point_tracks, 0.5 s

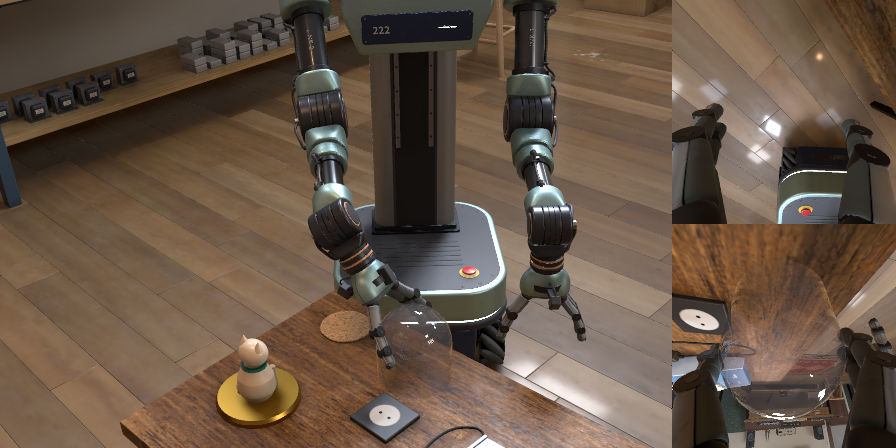R 125 195 1402, 54 83 13, 52 -45 73, 124, tips 0 -73 146, 12 67 147, -12 69 147. L 392 206 1543, 6 87 49, -100 3 6, 126, tips 0 75 145, 12 -74 147, -12 -74 147. Camera 937, -6 -87 -49
0: (369.8, 278.2, 1.387)
1: (387.3, 358.6, 1.350)
2: (424.8, 313.1, 1.455)
3: (0.000, -0.073, 0.146)
4: (0.012, 0.067, 0.147)
5: (-0.012, 0.069, 0.147)
10: (544.3, 278.1, 1.484)
11: (501.5, 331.6, 1.548)
12: (578.9, 329.6, 1.539)
13: (0.000, 0.075, 0.145)
14: (0.012, -0.074, 0.147)
15: (-0.012, -0.074, 0.147)

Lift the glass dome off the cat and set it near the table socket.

0: (369.2, 252.5, 1.361)
1: (386.8, 334.1, 1.323)
2: (425.6, 289.1, 1.429)
3: (0.000, -0.101, 0.127)
4: (0.012, 0.100, 0.131)
5: (-0.012, 0.100, 0.130)
10: (544.1, 277.9, 1.484)
11: (501.3, 331.4, 1.547)
12: (578.7, 329.4, 1.539)
